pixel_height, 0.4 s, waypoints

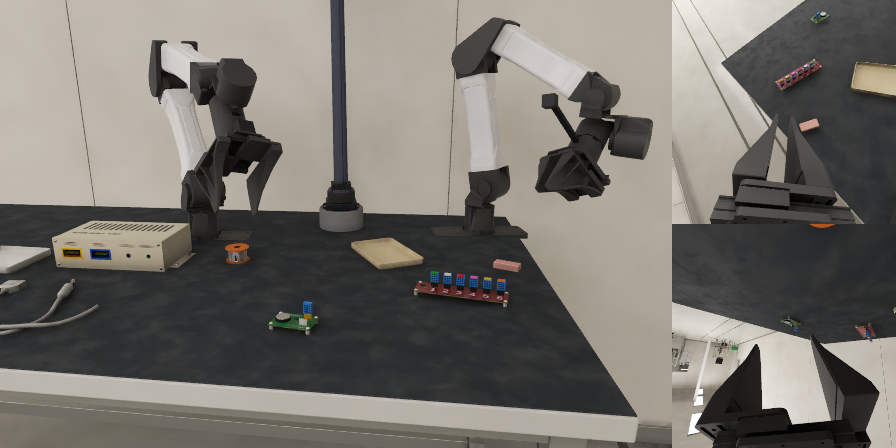R -170 202 830, 27 70 -67, 79 23 56, 66. L 349 174 851, -54 59 -61, -51 34 79, 16. Camera 325, 0 27 96, 100 1 0

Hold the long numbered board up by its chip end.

R285208124508484503501 L524177162481547469500
